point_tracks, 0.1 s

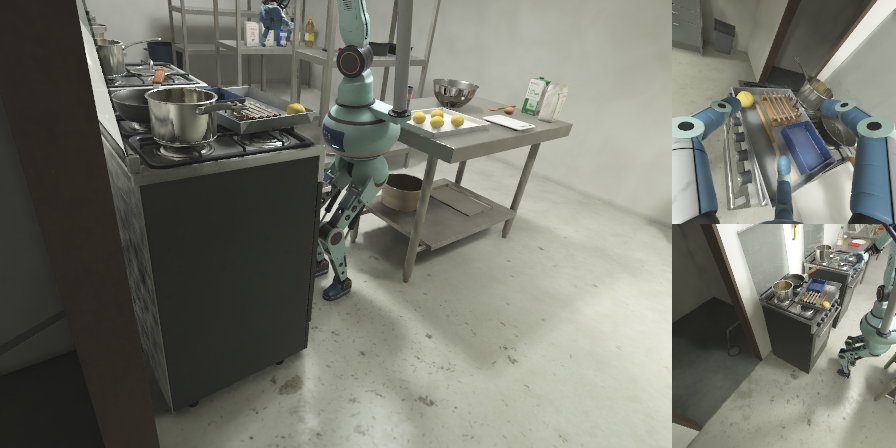R -228 -680 1449, 6 75 -66, -99 -1 -11, 98, tips 0 -61 147, 47 27 147, -47 27 147. Base. Camera 1314, 10 -87 -49
0: (271.6, 15.5, 1.528)
1: (287.0, 30.8, 1.455)
2: (253.2, 28.7, 1.443)
3: (0.000, -0.061, 0.147)
4: (0.047, 0.027, 0.147)
5: (-0.047, 0.027, 0.147)
base: (0.000, 0.000, 0.000)

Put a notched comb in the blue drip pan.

0: (261.9, 14.5, 1.482)
1: (280.6, 33.8, 1.431)
2: (251.7, 33.0, 1.405)
3: (0.000, -0.053, 0.147)
4: (0.037, 0.021, 0.147)
5: (-0.037, 0.021, 0.147)
